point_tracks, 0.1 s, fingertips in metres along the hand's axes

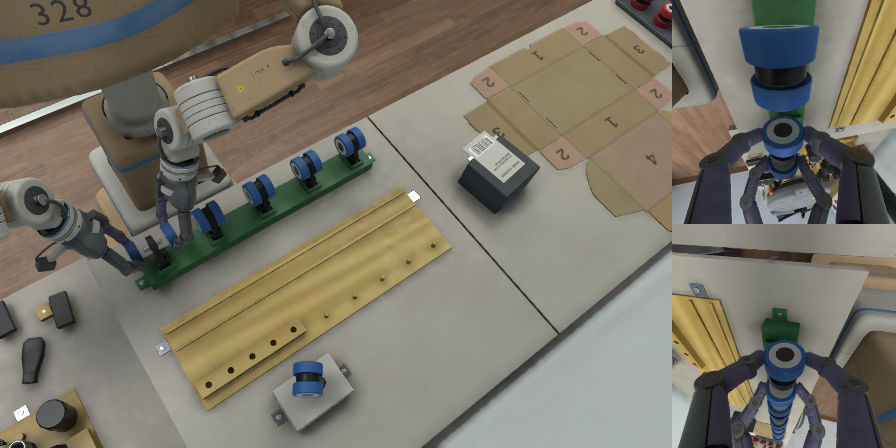R -363 55 919, 33 35 88, -59 -65 48, 40, tips 0 -28 145, 0 29 146. L -301 18 941, -28 72 64, 59 65 -48, 40, tips 0 28 145, 0 -29 146. Base. Camera 942, 9 -46 -88
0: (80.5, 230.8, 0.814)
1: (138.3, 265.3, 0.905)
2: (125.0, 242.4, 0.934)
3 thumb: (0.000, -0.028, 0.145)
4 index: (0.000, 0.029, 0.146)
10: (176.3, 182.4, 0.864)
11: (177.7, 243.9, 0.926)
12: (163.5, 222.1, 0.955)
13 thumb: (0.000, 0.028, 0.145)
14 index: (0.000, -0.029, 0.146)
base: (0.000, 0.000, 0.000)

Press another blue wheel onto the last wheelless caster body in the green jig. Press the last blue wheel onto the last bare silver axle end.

0: (80.5, 230.2, 0.814)
1: (136.6, 261.9, 0.908)
2: (126.5, 244.5, 0.930)
3 thumb: (0.000, 0.003, 0.132)
4 index: (0.000, -0.017, 0.123)
10: (176.1, 182.7, 0.868)
11: (175.7, 241.2, 0.933)
12: (164.9, 224.8, 0.955)
13 thumb: (0.000, -0.003, 0.132)
14 index: (0.000, 0.016, 0.124)
